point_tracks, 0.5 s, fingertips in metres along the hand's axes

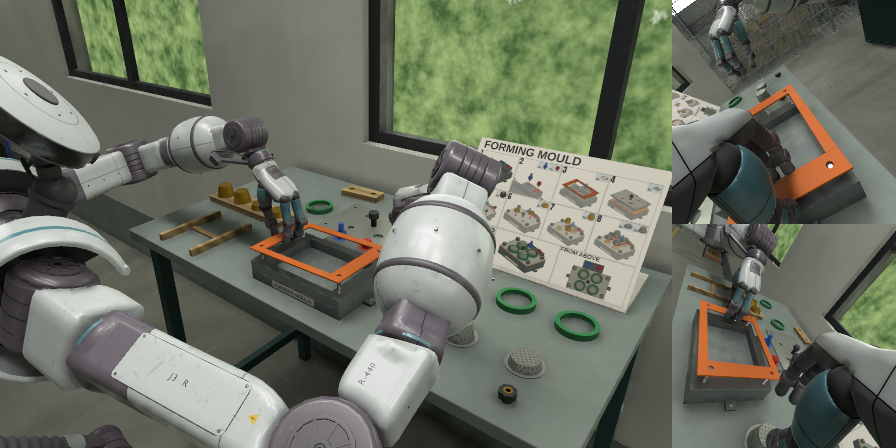R 141 43 985, -1 81 59, -23 -57 79, 41, tips 21 27 153, 34 89 154, 9 89 154. L -129 20 1241, 6 93 36, -76 -19 62, 28, tips 22 -34 153, 34 -82 155, 9 -83 155. Base. Camera 1511, -3 -90 -44
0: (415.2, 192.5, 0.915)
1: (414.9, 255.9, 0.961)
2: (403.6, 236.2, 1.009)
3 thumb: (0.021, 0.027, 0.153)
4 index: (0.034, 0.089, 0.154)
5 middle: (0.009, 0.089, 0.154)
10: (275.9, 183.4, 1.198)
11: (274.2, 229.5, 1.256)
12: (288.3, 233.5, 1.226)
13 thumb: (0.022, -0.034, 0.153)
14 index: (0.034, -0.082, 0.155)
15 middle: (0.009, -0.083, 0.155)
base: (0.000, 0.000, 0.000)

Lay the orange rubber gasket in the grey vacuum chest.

0: (415.2, 192.4, 0.915)
1: (414.8, 255.9, 0.961)
2: (403.5, 236.1, 1.009)
10: (276.3, 186.0, 1.199)
11: (276.8, 232.6, 1.253)
12: (286.5, 235.4, 1.232)
13 thumb: (0.026, -0.068, 0.140)
14 index: (0.031, -0.062, 0.148)
15 middle: (0.008, -0.065, 0.147)
